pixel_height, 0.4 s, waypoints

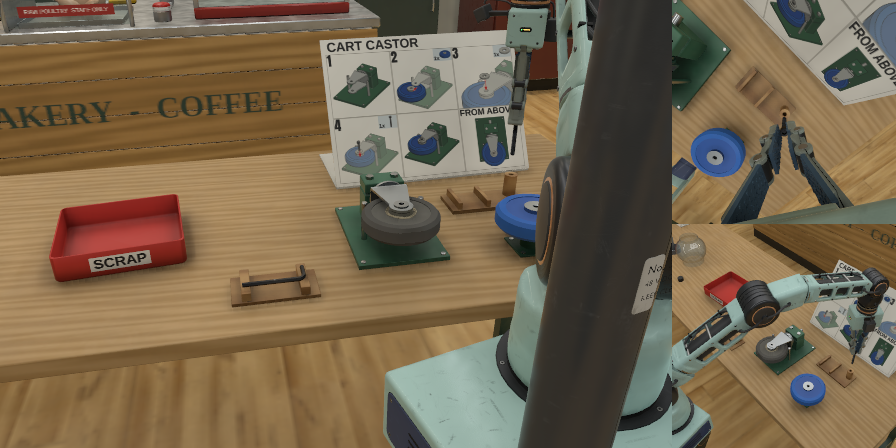R 323 338 1055, 1 100 -1, 33 1 94, 11. Base. Camera 509, -1 47 88, 100 1 0

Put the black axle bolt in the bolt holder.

R515126143500500500489 B500500500
